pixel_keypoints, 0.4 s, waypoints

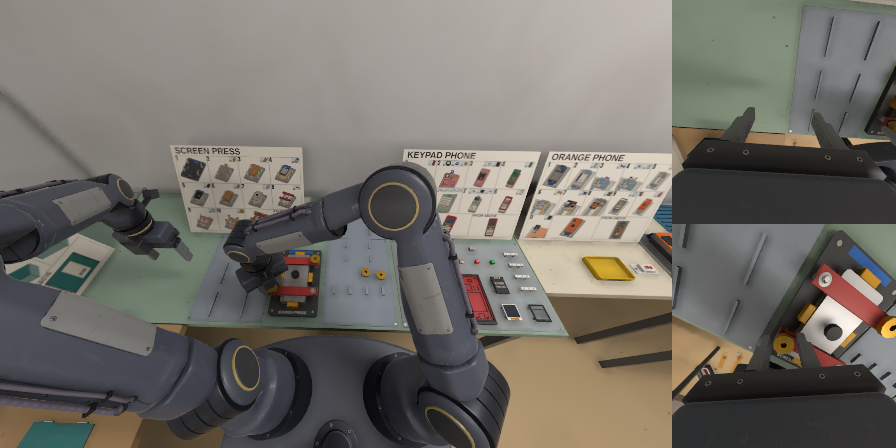R -179 174 627, 1 62 78, 82 -45 35, 36. L -441 84 599, 0 62 78, 100 3 -2, 82. Base. Camera 664, 0 -62 -79

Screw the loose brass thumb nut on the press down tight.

R430541528431581524448566524 L305505501 B500500500
